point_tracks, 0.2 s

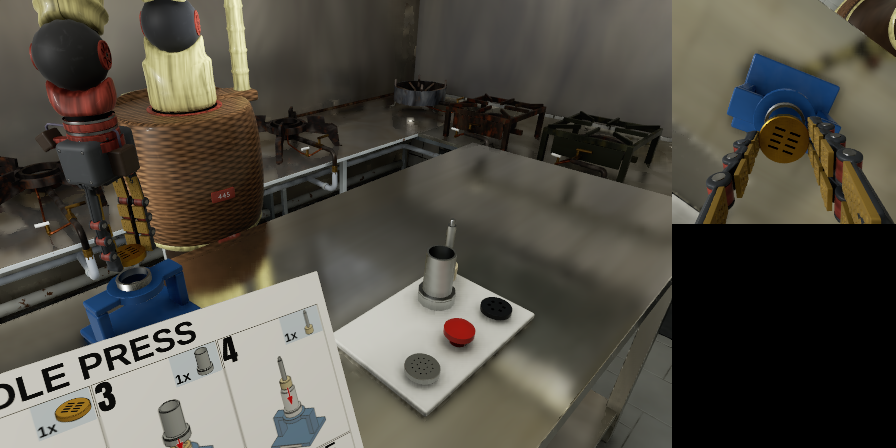R -320 36 679, 1 87 49, 24 -48 85, 50. Base. Camera 518, -1 -88 -48
0: (105.0, 174.0, 0.620)
1: (110.5, 259.2, 0.649)
2: (139.6, 235.2, 0.709)
base: (0.000, 0.000, 0.000)

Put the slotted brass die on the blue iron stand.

0: (106.6, 188.6, 0.631)
1: (114.1, 269.9, 0.664)
2: (138.6, 248.9, 0.715)
